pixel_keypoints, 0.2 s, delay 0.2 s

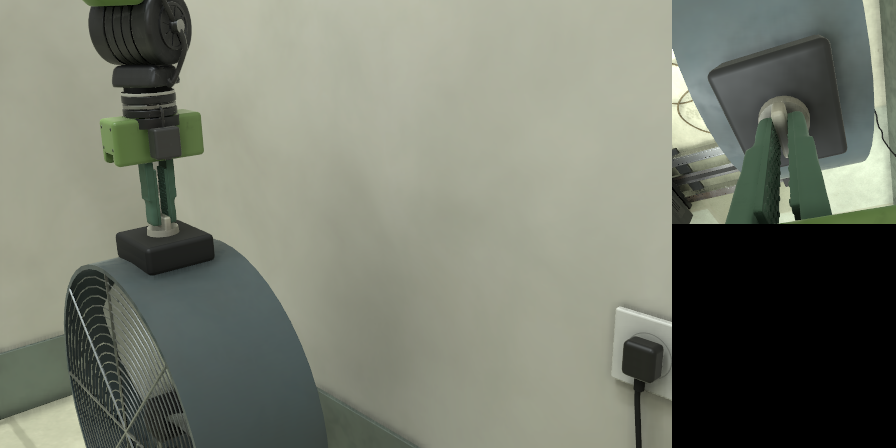R -217 3 938, 4 96 28, 81 -20 56, 9. Camera 788, -4 -96 -28

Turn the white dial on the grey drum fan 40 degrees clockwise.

R318360500319504506335501495
